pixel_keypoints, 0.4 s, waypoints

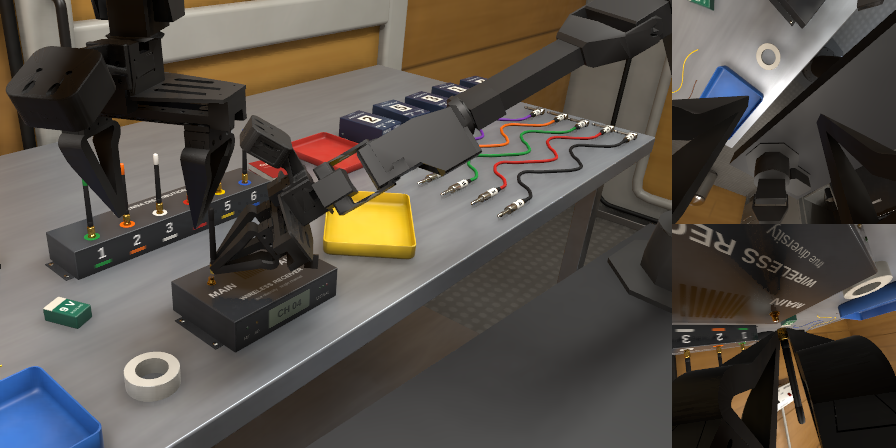R -128 41 746, -85 51 14, 13 47 -87, 8. L -143 -12 537, -1 89 45, 96 13 -23, 66. Camera 1305, 5 -89 -46

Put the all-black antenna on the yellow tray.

R475430488389517492390535498
